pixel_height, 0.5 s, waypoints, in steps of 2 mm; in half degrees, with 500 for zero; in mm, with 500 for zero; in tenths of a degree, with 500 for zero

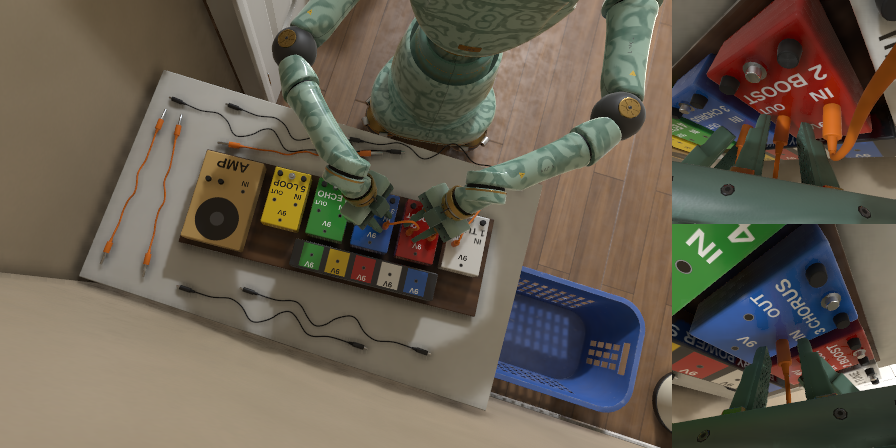R 103 1058 194, 40 87 -30, 59 1 81, 28. L 175 1064 173, -54 80 -26, 46 2 -89, 28. Base. Camera 1944, 0 98 17, 100 0 0

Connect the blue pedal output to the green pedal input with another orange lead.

R379211477501499501500 L424221476503500494500 B500500500
